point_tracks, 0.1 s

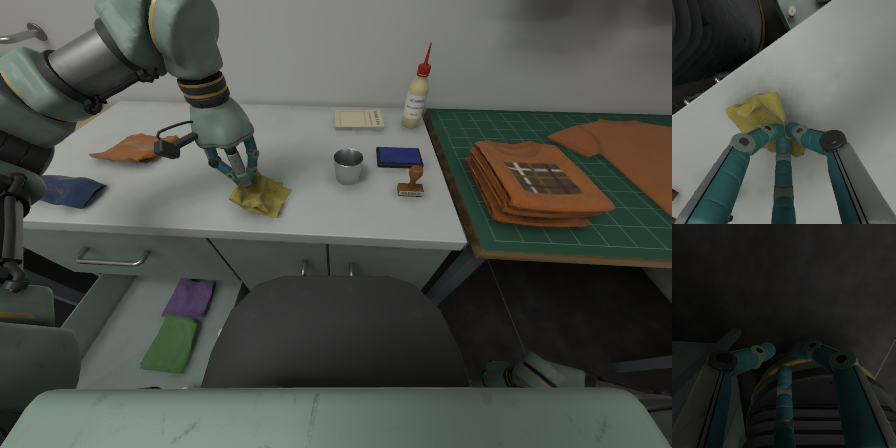R 418 457 637, 0 62 79, -50 68 -54, 24, tips 0 -20 147, 18 10 146, -17 10 147. L -180 -89 442, 2 62 79, -100 -5 6, 0, tips 0 11 147, 5 -4 148, -5 -4 148. Base. Head 0 52. Camera 763, 0 -62 -79
0: (507.8, 381.1, 0.543)
1: (483.2, 375.6, 0.649)
2: (481.0, 392.2, 0.625)
3: (0.000, -0.020, 0.147)
4: (0.018, 0.010, 0.146)
5: (-0.017, 0.010, 0.147)
10: (217.6, 118.0, 0.348)
11: (239.0, 177.7, 0.443)
12: (248.8, 178.1, 0.442)
13: (0.000, 0.011, 0.147)
14: (0.005, -0.004, 0.148)
15: (-0.005, -0.004, 0.148)
base: (0.000, 0.000, 0.000)
head: (-0.002, 0.902)

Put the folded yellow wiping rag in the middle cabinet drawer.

0: (507.7, 381.1, 0.543)
1: (483.2, 375.5, 0.649)
2: (480.9, 392.1, 0.625)
4: (0.018, 0.010, 0.147)
10: (212.8, 107.1, 0.334)
11: (233.0, 170.8, 0.430)
12: (251.3, 171.3, 0.427)
13: (0.000, -0.008, 0.137)
14: (-0.017, 0.010, 0.131)
15: (0.019, 0.011, 0.130)
